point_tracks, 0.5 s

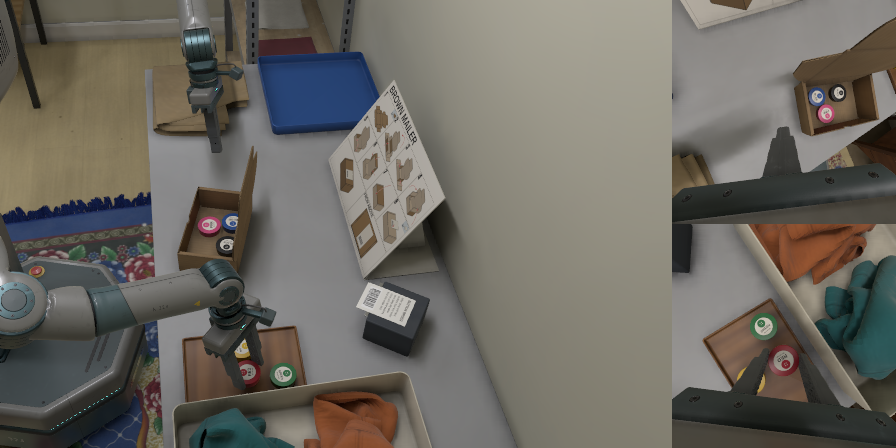R -179 299 1407, 11 74 66, -49 62 -61, 54. L -299 -192 1731, 7 84 53, -9 54 -84, 0. Base. Camera 2092, 9 -67 -74
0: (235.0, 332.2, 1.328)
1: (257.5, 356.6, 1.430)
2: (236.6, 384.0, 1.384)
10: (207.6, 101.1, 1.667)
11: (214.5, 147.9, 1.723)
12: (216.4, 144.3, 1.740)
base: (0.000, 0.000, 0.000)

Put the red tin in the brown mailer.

0: (200.9, 277.0, 1.356)
1: (223.3, 302.8, 1.461)
2: (208.1, 328.4, 1.416)
10: (207.4, 101.0, 1.667)
11: (214.3, 147.7, 1.723)
12: (216.2, 144.2, 1.739)
